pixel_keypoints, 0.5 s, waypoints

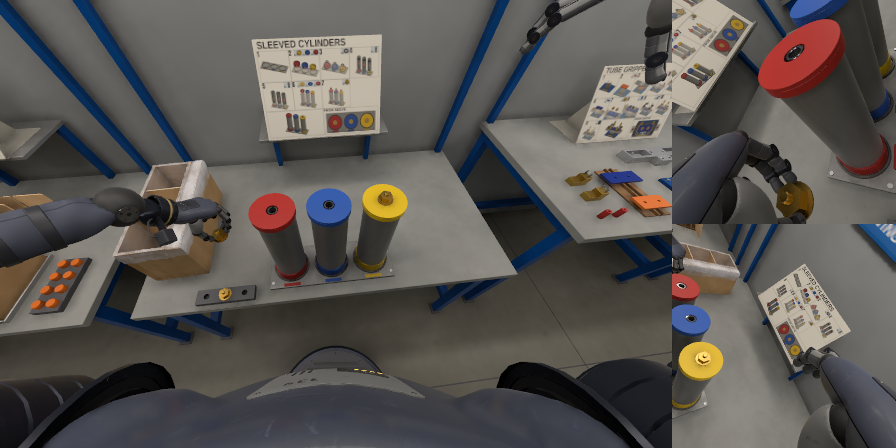R 359 -232 330, 0 58 82, -70 -58 41, 96, tips 15 -32 111, 21 124 112, 4 125 112, -12 126 109, -30 121 88. L -322 21 615, 0 57 82, -63 63 -44, 26, tips 15 -22 124, 24 -64 125, 6 -63 125, -10 -42 56, -22 -42 51. Base. Head 0 55. Camera 1505, 0 -57 -82

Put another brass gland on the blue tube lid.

R842104500t500500500m500500500r500500500l500500500 L364384416384450431390437429t501480495i498509497m500510496r500500500l501501501
